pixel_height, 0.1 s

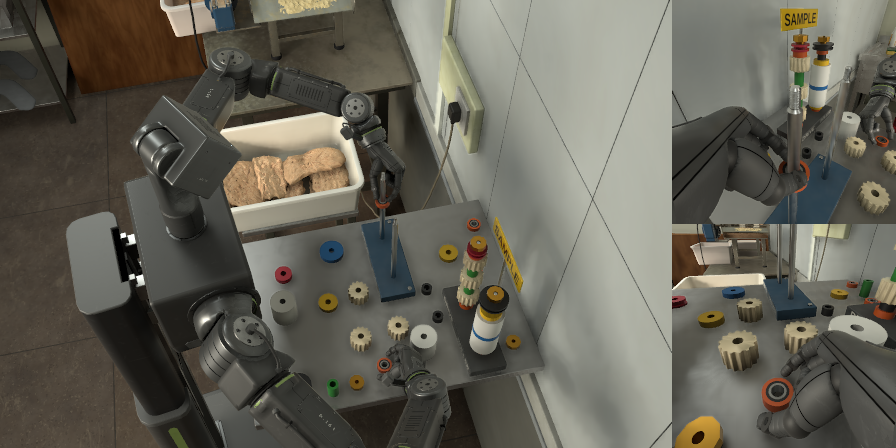R 44 1462 686, -59 78 23, 36 0 93, 28, tips 13 11 105, 13 67 105, 5 37 63, -8 34 56, -17 33 50. L 52 1300 1013, -19 77 -61, -93 4 35, 7, tips 18 -25 104, 14 -53 104, 6 -38 55, -8 -35 49, -18 -34 44. Base. Camera 1476, -3 81 59, 100 4 0

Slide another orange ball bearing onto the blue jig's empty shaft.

R385364014500500500501t500500500i500500500m500500500r500500500l500500500 L382215105502500505493t499469485i504528485m500500500r499499499l500499499 B500500500
